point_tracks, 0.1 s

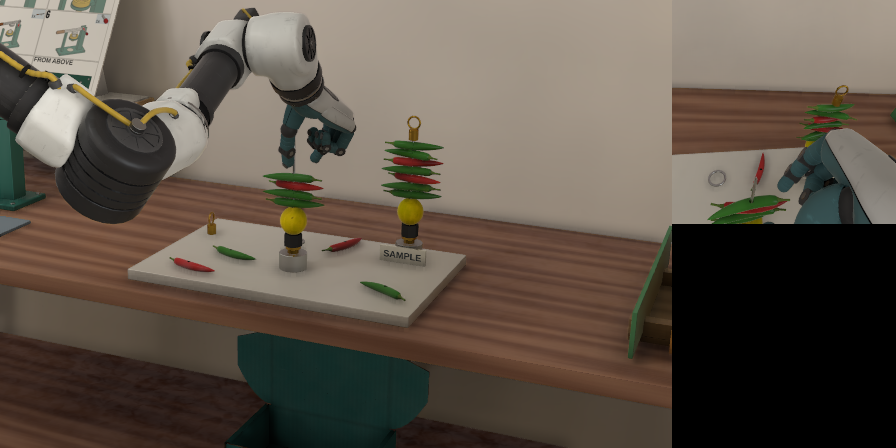R -44 -92 1525, -28 77 58, 78 -17 60, 17, tips 15 24 124, 15 69 125, 6 43 72, -10 41 64, -22 40 58. Base. Camera 1380, 2 -95 -30
0: (326.3, 81.1, 1.455)
1: (291.4, 157.0, 1.514)
2: (313.2, 153.3, 1.536)
3: (0.015, 0.024, 0.124)
4: (0.015, 0.069, 0.125)
5: (0.006, 0.043, 0.072)
6: (-0.010, 0.041, 0.064)
7: (-0.022, 0.040, 0.058)
base: (0.000, 0.000, 0.000)

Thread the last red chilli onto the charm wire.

0: (301.3, 85.9, 1.442)
1: (271.3, 163.6, 1.502)
2: (295.1, 160.4, 1.521)
4: (0.015, 0.069, 0.126)
5: (0.006, 0.044, 0.074)
6: (-0.010, 0.041, 0.065)
7: (-0.021, 0.039, 0.059)
